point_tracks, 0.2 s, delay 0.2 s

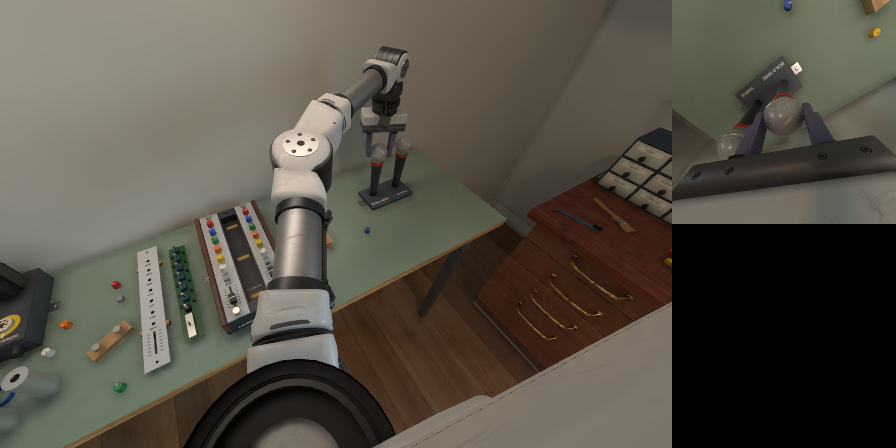R 122 -207 766, 0 65 76, -100 7 -6, 49. Camera 1417, 0 -66 -75
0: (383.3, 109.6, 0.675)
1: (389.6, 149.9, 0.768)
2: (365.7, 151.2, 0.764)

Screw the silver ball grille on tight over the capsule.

0: (383.3, 110.0, 0.674)
1: (388.8, 153.0, 0.758)
2: (367.0, 148.9, 0.772)
